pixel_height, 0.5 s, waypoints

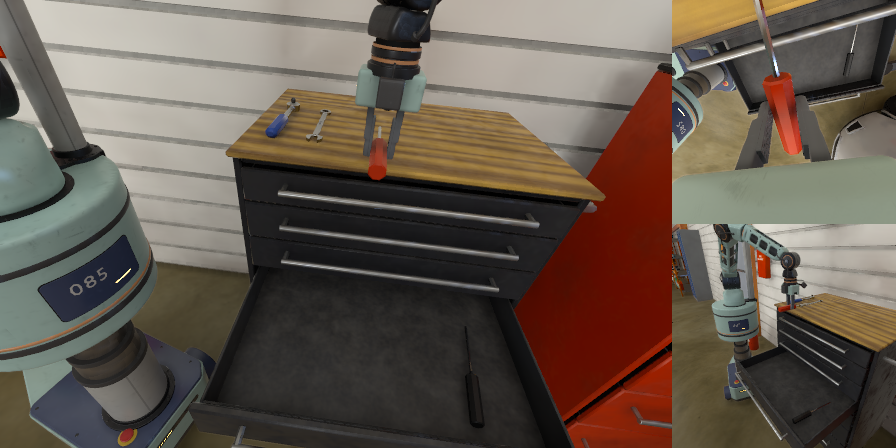R 81 200 440, 0 100 0, 99 0 -15, 24. Camera 658, 5 60 80, 100 -8 0

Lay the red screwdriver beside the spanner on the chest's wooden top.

R361117455501496500476
